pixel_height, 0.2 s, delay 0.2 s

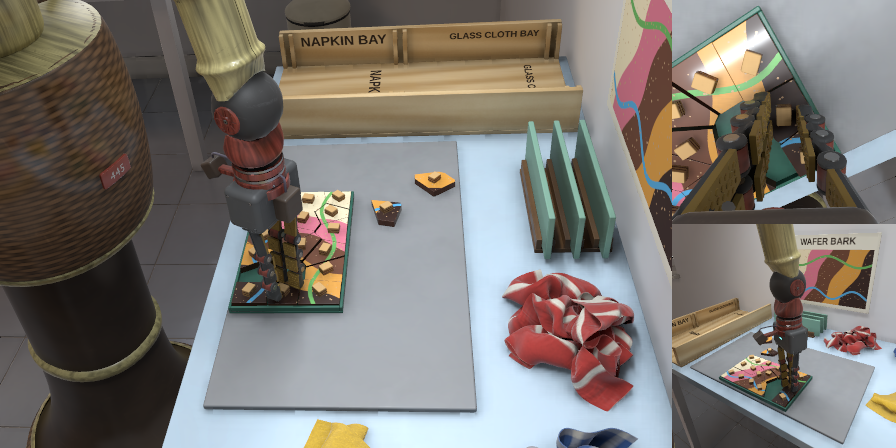R -139 720 759, 0 100 -1, -53 0 -85, 22. Camera 768, -6 64 77, 100 9 0

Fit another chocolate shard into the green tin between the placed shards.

R279271061500500500500
